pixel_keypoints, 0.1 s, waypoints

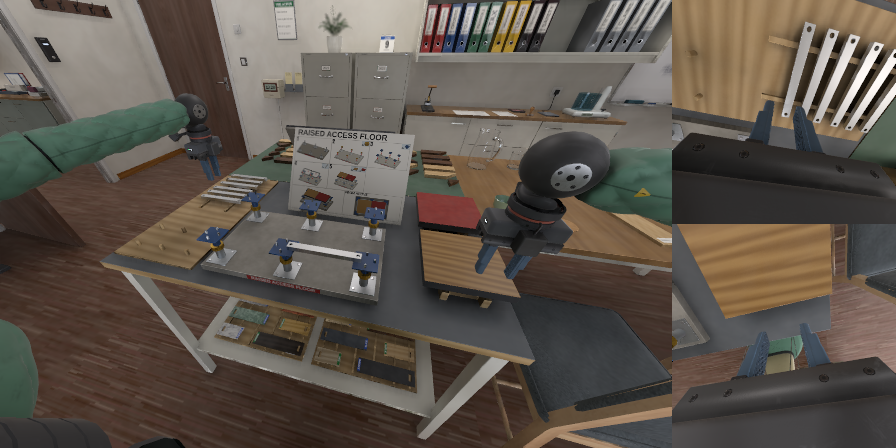R 308 87 433, 0 80 60, 97 15 -19, 42. L -436 -176 800, 0 81 59, 24 -57 78, 27. Base. Camera 452, 0 -80 -60

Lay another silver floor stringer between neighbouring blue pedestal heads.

R690490500640561500675570500 L369398568384439561376448564 B500500500
